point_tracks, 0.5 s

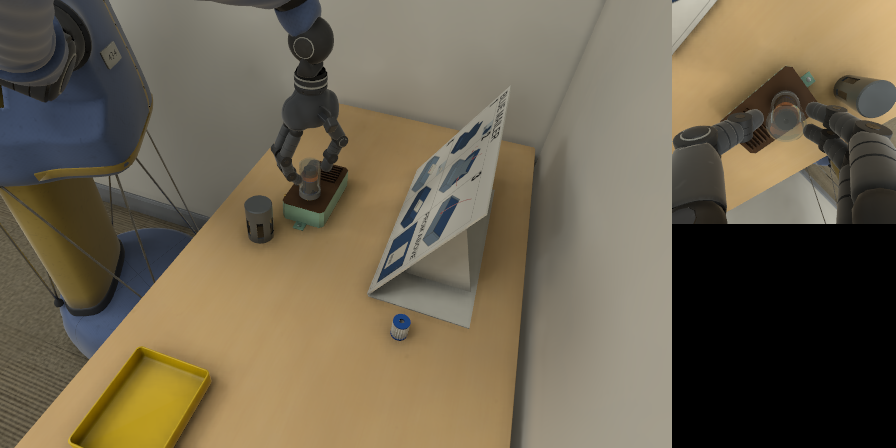R -53 -117 939, -4 72 69, -88 30 -36, 51, tips 0 -37 177, 15 36 178, -15 36 178. Base. Camera 686, 5 -72 -69
0: (309.8, 115.0, 0.856)
1: (324.9, 162.0, 0.952)
2: (293.9, 170.7, 0.926)
3: (0.000, -0.037, 0.177)
4: (0.015, 0.036, 0.178)
5: (-0.015, 0.036, 0.178)
base: (0.000, 0.000, 0.000)

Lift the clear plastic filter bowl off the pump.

0: (310.0, 115.4, 0.854)
1: (324.9, 172.0, 0.927)
2: (294.7, 161.6, 0.948)
3: (0.000, -0.037, 0.176)
4: (0.015, 0.037, 0.178)
5: (-0.015, 0.037, 0.178)
